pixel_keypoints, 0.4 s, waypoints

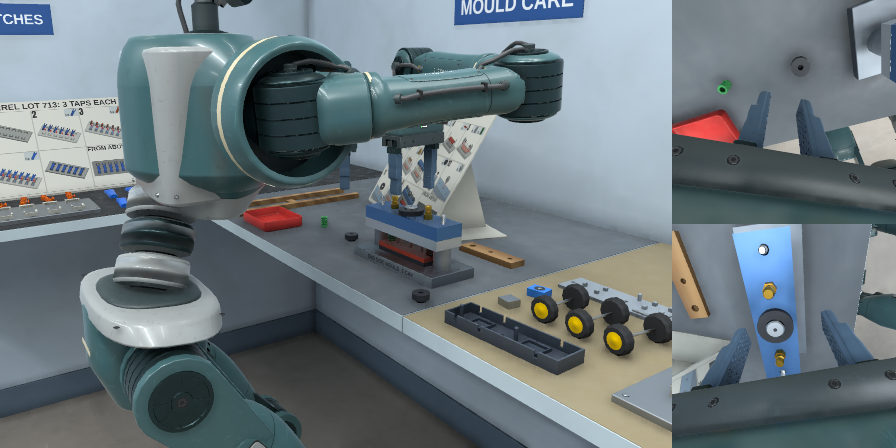R 139 -71 1137, 1 97 26, -77 17 -61, 74. L 19 -91 1353, 0 96 27, 0 27 -96, 28. Base. Camera 1178, -2 -96 -27

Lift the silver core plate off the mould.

R575344522594437517555446526 L505336503497422508512418497 B499500500
